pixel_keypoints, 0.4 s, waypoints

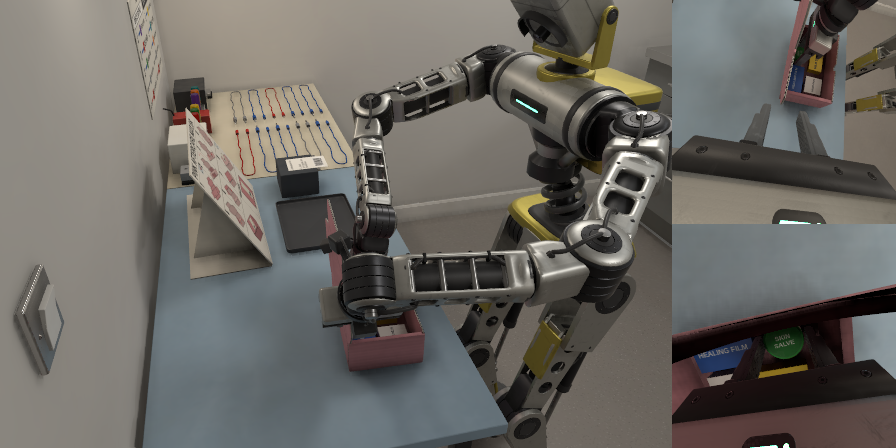R 40 172 1185, -19 85 49, -15 -52 84, 56. L 29 144 879, -5 35 93, 99 -12 10, 37. Base. Camera 789, -3 -85 -52

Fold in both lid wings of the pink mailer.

R531488470522580470513551466 L525611500 B500500500
